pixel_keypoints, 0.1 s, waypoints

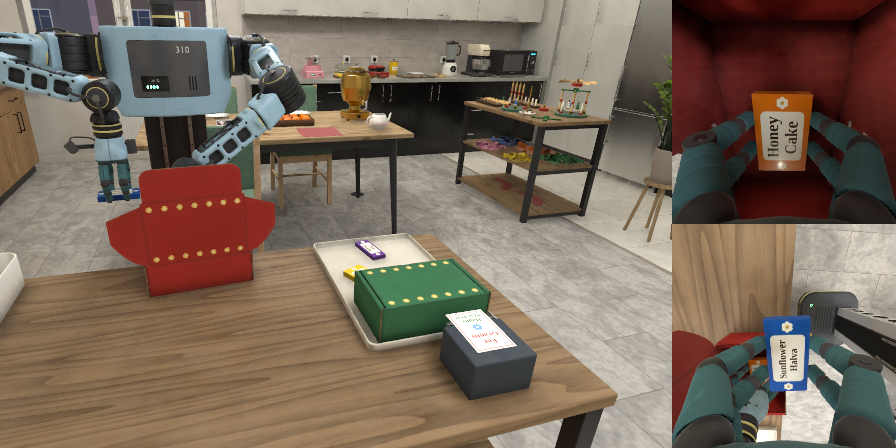R -511 -74 1063, -3 92 40, -34 -38 86, 40, tips 19 -25 131, 19 32 131, -19 33 131, -19 -23 131. L -340 89 1115, -2 92 40, 35 39 -86, 51, tips 19 32 130, 19 -36 131, -19 -36 131, -19 32 130. Base. Camera 1371, 2 -92 -40

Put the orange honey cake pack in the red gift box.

R275376500283456506284446494t500506499i500490499m500485497r500514496 L360498509365572514362556502t500492499i500515498m500512499r500488498 B500499500
